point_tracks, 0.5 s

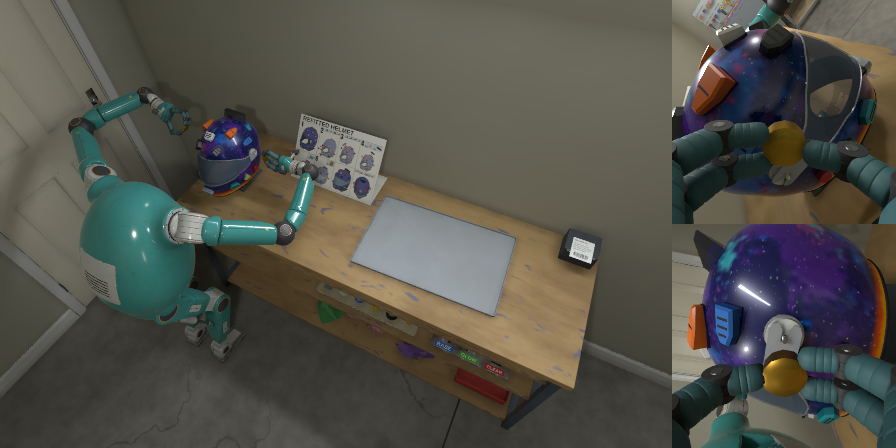R -310 -288 1785, -87 -32 37, 20 45 87, 21, tips 0 -20 130, 12 17 130, -12 18 131. L -662 -424 1817, 78 63 -3, -56 72 40, 21, tips 0 21 129, 12 -18 131, -12 -16 131. Base. Camera 2211, -5 -62 -79
0: (286.6, 164.1, 1.741)
1: (262.0, 153.8, 1.767)
2: (265.3, 159.4, 1.803)
3: (0.000, -0.020, 0.130)
4: (0.012, 0.017, 0.130)
5: (-0.012, 0.018, 0.131)
10: (164.2, 110.3, 1.820)
11: (183.2, 130.8, 1.825)
12: (187.0, 123.3, 1.809)
13: (0.000, 0.021, 0.129)
14: (0.012, -0.018, 0.131)
15: (-0.012, -0.016, 0.131)
base: (0.000, 0.000, 0.000)

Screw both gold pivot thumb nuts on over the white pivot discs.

0: (283.8, 163.2, 1.747)
1: (259.9, 154.0, 1.780)
2: (262.0, 157.6, 1.802)
3: (0.000, 0.000, 0.118)
4: (0.012, -0.002, 0.119)
5: (-0.012, -0.003, 0.117)
10: (179.4, 124.2, 1.945)
11: (197.7, 134.7, 1.908)
12: (199.7, 129.6, 1.906)
13: (0.000, 0.000, 0.116)
14: (0.012, 0.002, 0.119)
15: (-0.012, 0.003, 0.119)
